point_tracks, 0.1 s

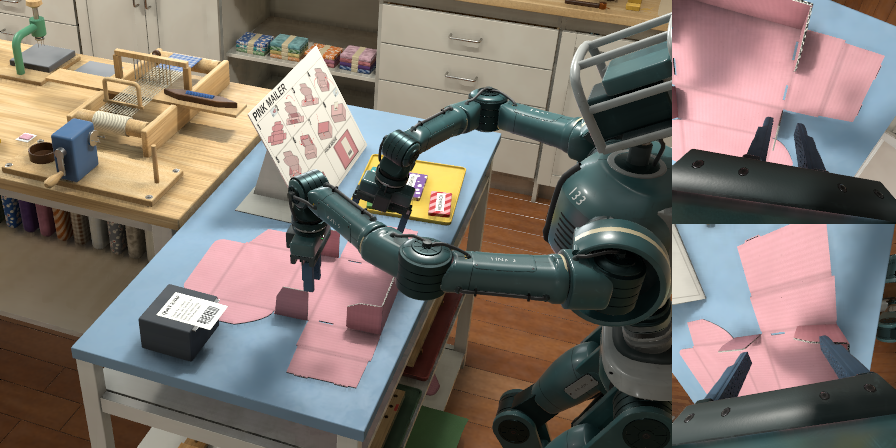R 81 9 1974, -24 78 58, 93 36 -9, 95. L -47 108 1797, 1 83 56, -28 54 -79, 30. Base. Camera 1199, 3 -83 -56
0: (388.1, 182.6, 1.904)
1: (347.6, 217.7, 1.979)
2: (397.7, 237.0, 1.969)
10: (309.4, 227.9, 1.730)
11: (307.2, 286.1, 1.777)
12: (315.0, 270.9, 1.817)
base: (0.000, 0.000, 0.000)

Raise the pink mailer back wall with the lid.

0: (388.6, 186.4, 1.908)
1: (347.5, 220.6, 1.983)
2: (397.7, 240.5, 1.974)
10: (298.5, 226.9, 1.738)
11: (296.7, 285.0, 1.785)
12: (304.7, 269.9, 1.825)
